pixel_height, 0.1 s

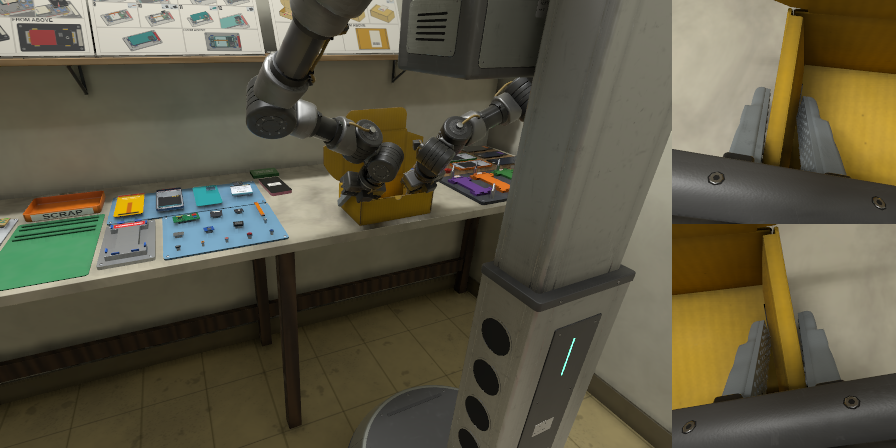R 238 431 1104, -6 74 67, 89 -26 37, 24. L 33 430 1022, -43 73 54, 90 26 36, 23. Base. Camera 463, 0 44 90, 100 -1 0

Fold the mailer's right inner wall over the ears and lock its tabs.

R408188036503499500496 L337197037502498503497 B500500500
